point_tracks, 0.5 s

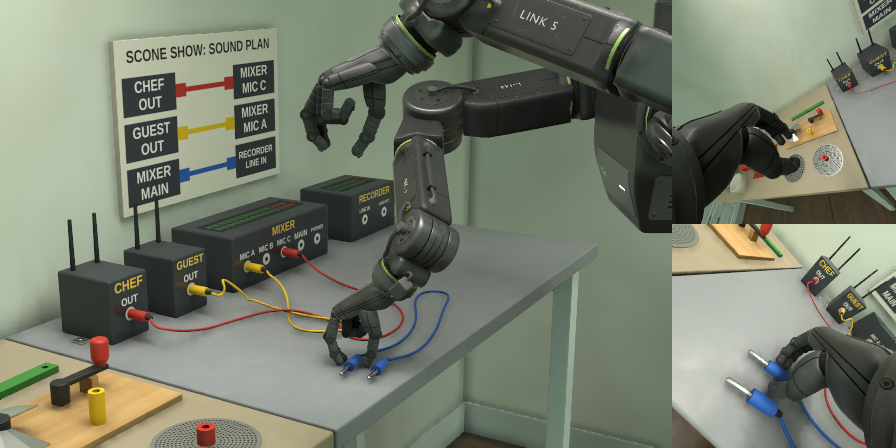R 25 188 1381, -1 98 22, -92 -9 38, 25, tips 13 21 104, 20 58 105, 6 59 105, -8 33 55, -18 33 50. L 5 -88 1072, -17 95 28, 96 22 -16, 25, tips 13 -20 104, 20 -58 105, 6 -58 105, -8 -34 55, -18 -32 50. Base. Camera 533, -1 -97 -25
0: (353.7, 274.7, 1.355)
1: (368.0, 359.6, 1.372)
2: (338.0, 355.0, 1.389)
3: (0.013, 0.021, 0.104)
4: (0.020, 0.058, 0.105)
5: (0.006, 0.059, 0.105)
6: (-0.008, 0.033, 0.055)
7: (-0.018, 0.033, 0.050)
10: (358.9, 31.9, 1.038)
11: (359.7, 146.3, 1.068)
12: (319.9, 137.9, 1.076)
13: (0.013, -0.020, 0.104)
14: (0.020, -0.058, 0.105)
15: (0.006, -0.058, 0.105)
16: (-0.008, -0.034, 0.055)
17: (-0.018, -0.032, 0.050)
base: (0.000, 0.000, 0.000)

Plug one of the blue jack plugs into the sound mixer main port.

0: (353.9, 274.6, 1.355)
1: (363.9, 358.8, 1.374)
2: (342.1, 355.5, 1.387)
3: (0.013, 0.027, 0.105)
4: (0.020, 0.051, 0.105)
5: (0.006, 0.052, 0.105)
6: (-0.009, 0.034, 0.055)
10: (358.6, 31.9, 1.039)
11: (359.7, 146.4, 1.069)
12: (319.5, 137.9, 1.076)
16: (-0.008, -0.034, 0.054)
17: (-0.018, -0.032, 0.049)
